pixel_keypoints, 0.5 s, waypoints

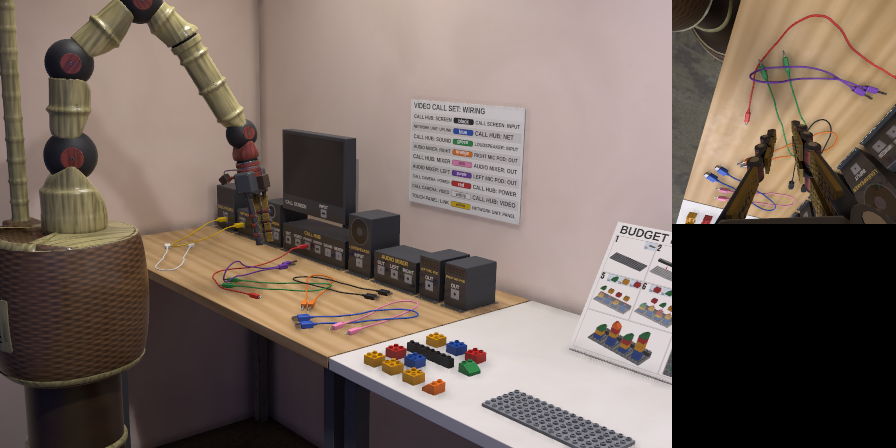R -198 33 2225, 18 97 15, 38 -21 90, 25. Base. Camera 1451, 0 -98 -21

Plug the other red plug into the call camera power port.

R408496470408568467423561467 B500500500
